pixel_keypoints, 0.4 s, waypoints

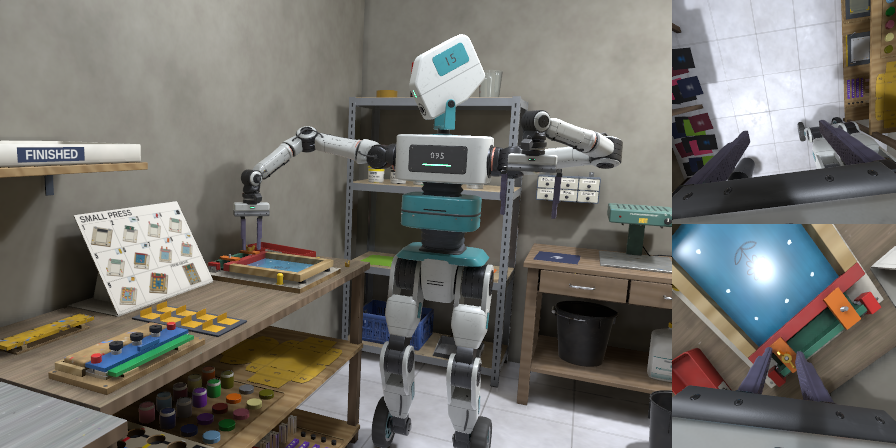R -320 85 2087, -3 99 15, -96 2 -28, 44. L 555 -34 1598, -3 99 15, -91 -9 39, 128. Base. Camera 1275, 3 -99 -15

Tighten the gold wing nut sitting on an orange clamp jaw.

R414485500422532501406532500 L693419500 B500500500
